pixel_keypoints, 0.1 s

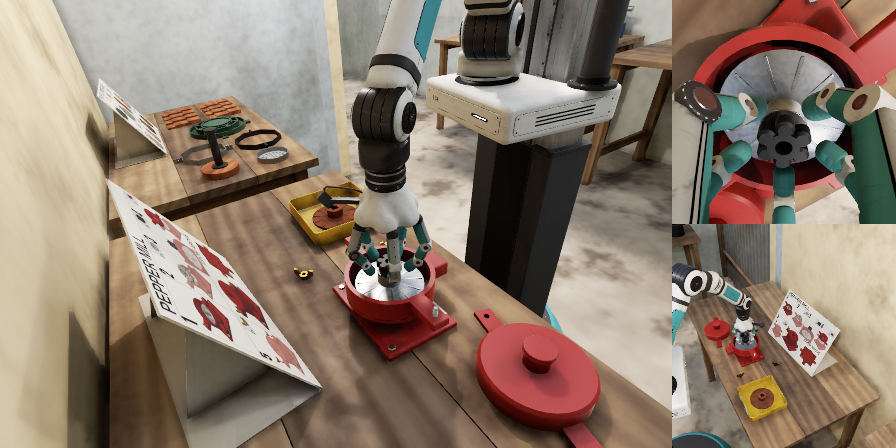R 89 64 641, 10 83 54, 92 -28 26, 51, tips 0 -33 146, 32 -10 146, 20 27 147, -20 27 147, -33 -11 147. Camera 517, -10 -83 -54

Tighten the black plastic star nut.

R549464500531565499571544501t500500500i500500500m501500500r500500500l500500500
